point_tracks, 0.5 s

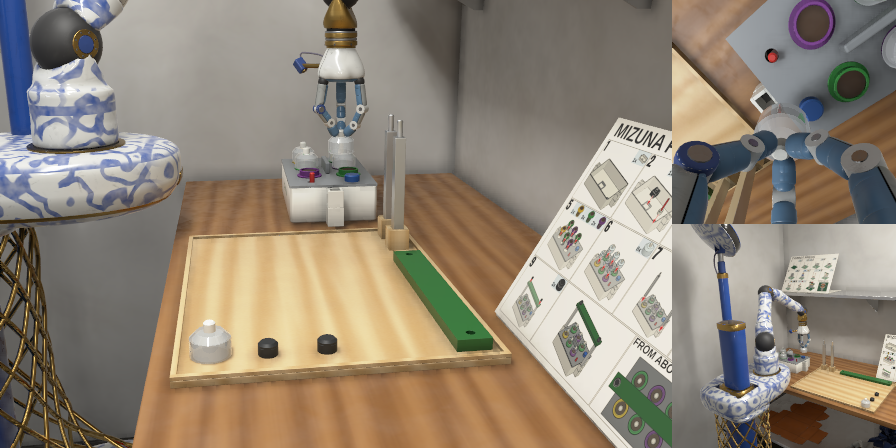R 10 -180 1373, 1 96 27, 86 -14 48, 9, tips 0 -14 146, 9 5 145, -11 6 146. Base. Camera 394, 0 -96 -28
0: (340.2, 62.5, 1.340)
1: (333.9, 128.2, 1.366)
2: (347.1, 127.0, 1.380)
3: (0.000, -0.014, 0.146)
4: (0.009, 0.005, 0.145)
5: (-0.011, 0.006, 0.146)
base: (0.000, 0.000, 0.000)

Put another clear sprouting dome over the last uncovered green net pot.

0: (347.6, 67.0, 1.417)
1: (343.5, 128.8, 1.447)
2: (352.2, 127.9, 1.457)
3: (0.000, -0.008, 0.143)
4: (0.002, 0.000, 0.141)
5: (-0.002, 0.000, 0.141)
